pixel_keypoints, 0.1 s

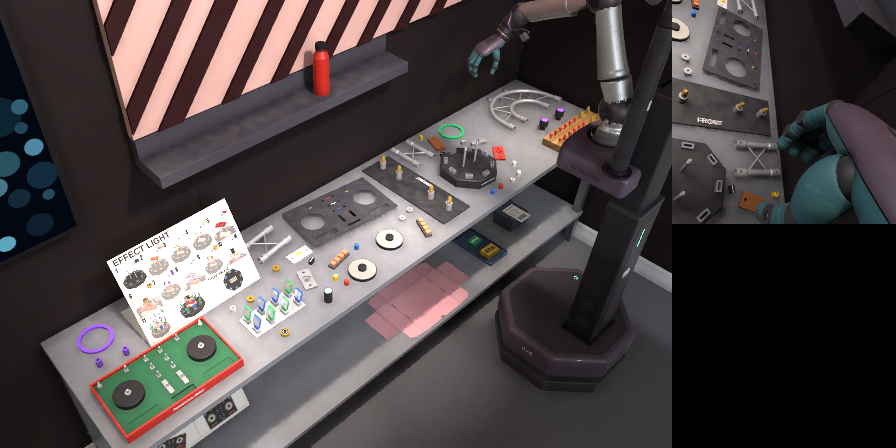R 548 -563 2378, -1 75 66, -97 15 -19, 54, tips 15 12 124, 21 81 126, 4 81 125, -12 82 122, -28 84 110. Base. Camera 1588, -1 -75 -67

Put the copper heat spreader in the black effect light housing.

R650238508655281508634285508t500500500i500500500m500500500r500500500l500501500 B500500500
